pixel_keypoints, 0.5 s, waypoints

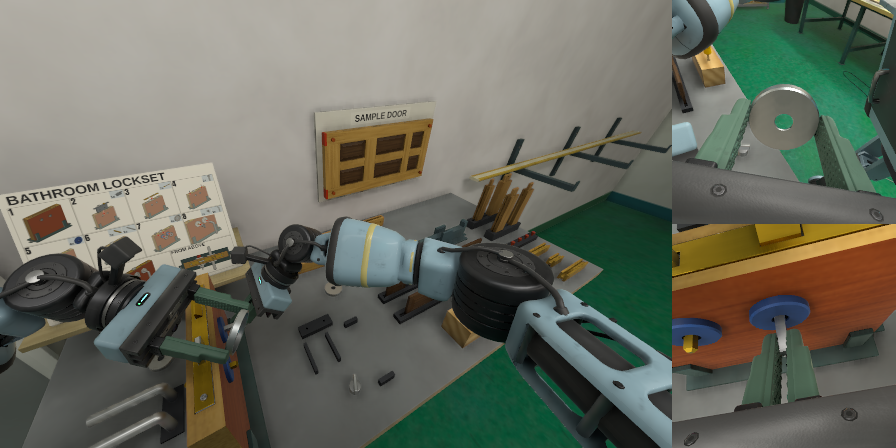R -195 196 481, -64 76 13, -46 -51 72, 7. L -140 140 318, 95 28 9, -11 62 -77, 55. Base. Head 2 35. Camera 1429, 0 -82 -57

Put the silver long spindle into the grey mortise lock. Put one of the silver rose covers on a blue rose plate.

R436581497402662480398635509 L301621499382694512405624488 B500500500 E500500
